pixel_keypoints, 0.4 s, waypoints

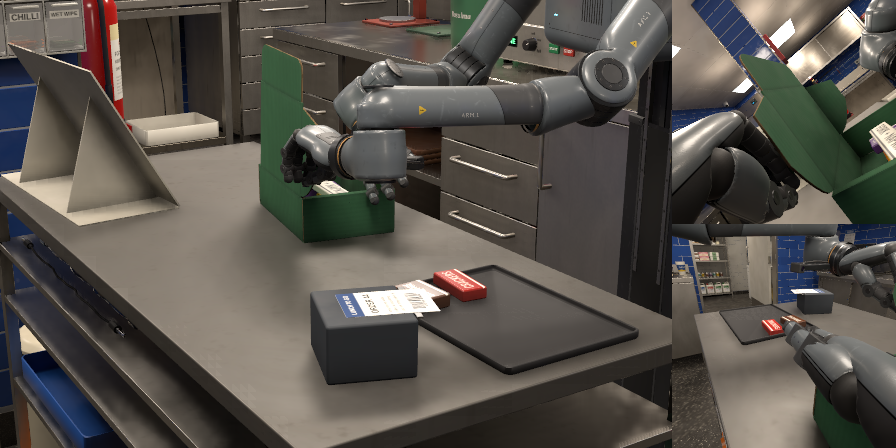R 134 -53 1852, 57 82 -4, -27 14 -95, 28, tips 58 103 74, 33 142 97, 6 153 101, -22 147 92. L -45 -74 1689, -38 55 74, 43 82 -38, 0, tips 16 -42 123, 24 -53 125, 6 -51 125, -13 -52 121. Base. Camera 1404, -1 -95 -30

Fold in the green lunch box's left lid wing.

R535373502578455501573460504t500500500i500500500m500500500r501494509 L518353511493432511486413512t501497500i500502500m500500500r500500500 B500500500
